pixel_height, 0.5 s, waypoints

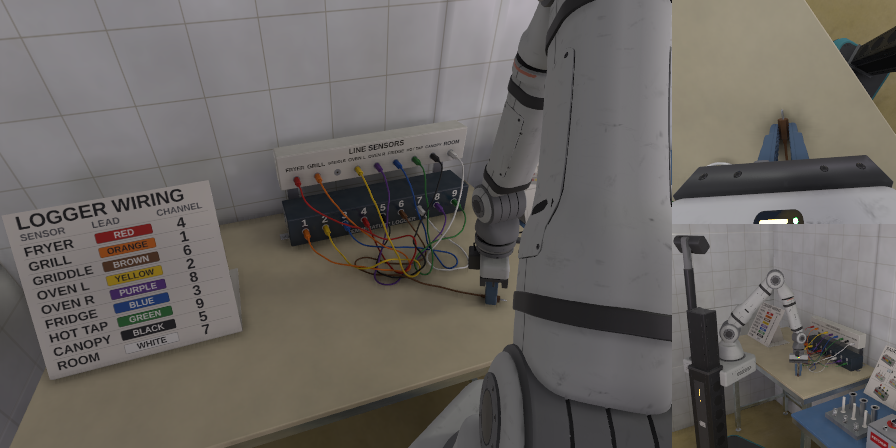R 290 553 496, 13 99 -5, -33 -1 -94, 14. Base. Camera 568, -3 58 81, 100 5 0

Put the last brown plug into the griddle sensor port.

R453233130500436501486 B500500500
